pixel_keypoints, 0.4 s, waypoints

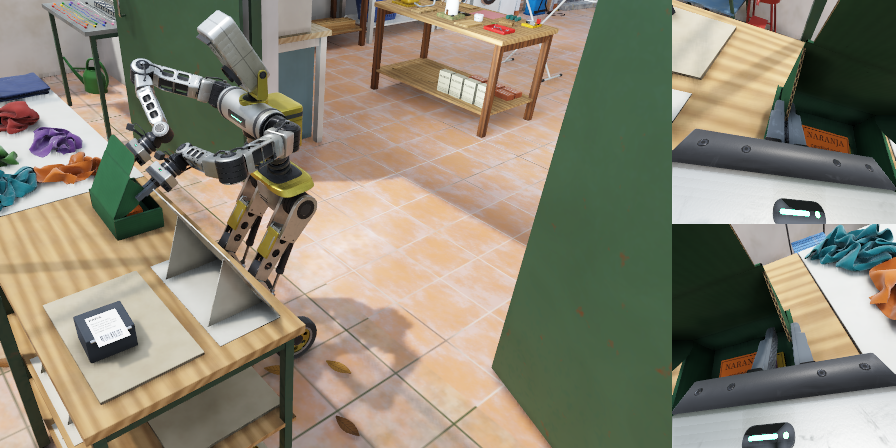R -769 -192 2007, -75 64 -17, -55 -46 70, 20. L -639 -90 1866, -70 68 -22, -65 -47 60, 2. Base. Camera 1114, 6 -84 -55

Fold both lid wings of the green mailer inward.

R312368502288406501283396503 L332421500303456498304458502 B500500500
